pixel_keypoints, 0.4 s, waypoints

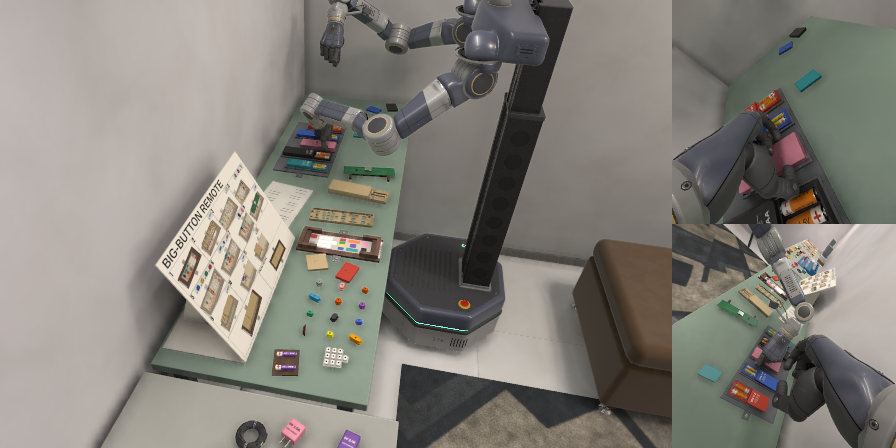R 1 -567 1727, -3 78 63, -18 62 -77, 8, tips 17 31 107, 18 63 108, 6 44 74, -10 40 66, -21 39 60. L -31 -286 1768, 3 77 64, -19 63 -76, 26, tips 16 -18 107, 16 -74 107, 6 -44 66, -10 -41 59, -21 -40 54. Base. Camera 915, 3 -77 -63

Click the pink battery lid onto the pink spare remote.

R500212500500262498499264502t500500500i500500500m500500500r500500500l500500500 L489338501489389498492377503t499502501i500496500m500501504r500501503l500500502 B500500500
